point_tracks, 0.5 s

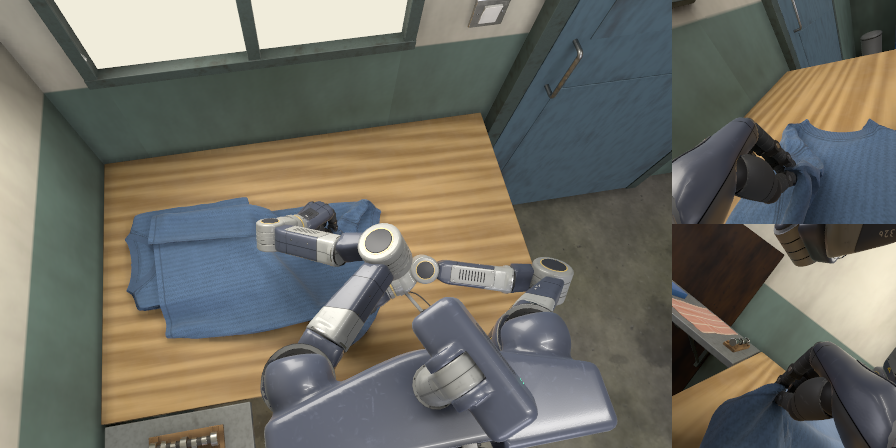R 13 236 1189, -60 54 59, -68 4 -73, 0, tips 13 44 124, 22 54 127, 3 46 124, -12 47 122, -28 48 109. L -12 13 1328, 31 35 88, -57 81 -12, 0, tips 14 -38 124, 21 -52 126, 5 -49 125, -12 -47 121, -28 -49 109. Base. Camera 1314, 2 -39 -92
0: (371.6, 297.6, 1.118)
1: (342.9, 319.2, 1.196)
2: (337.4, 320.7, 1.182)
3: (0.013, 0.044, 0.124)
4: (0.022, 0.054, 0.127)
5: (0.003, 0.046, 0.124)
6: (-0.012, 0.047, 0.122)
7: (-0.028, 0.048, 0.109)
10: (315.1, 211.4, 1.222)
11: (328.4, 230.8, 1.327)
12: (332.6, 224.8, 1.329)
13: (0.014, -0.038, 0.124)
14: (0.021, -0.052, 0.126)
15: (0.005, -0.049, 0.125)
16: (-0.012, -0.047, 0.121)
17: (-0.028, -0.049, 0.109)
base: (0.000, 0.000, 0.000)

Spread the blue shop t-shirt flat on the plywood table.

0: (371.7, 297.5, 1.118)
1: (343.0, 319.1, 1.196)
2: (337.5, 320.7, 1.182)
3: (0.020, 0.079, 0.104)
4: (0.018, 0.029, 0.115)
5: (0.005, 0.038, 0.119)
10: (312.7, 182.5, 1.202)
11: (325.2, 203.5, 1.309)
12: (328.9, 197.2, 1.312)
13: (0.020, -0.075, 0.104)
14: (0.019, -0.028, 0.114)
15: (0.005, -0.038, 0.120)
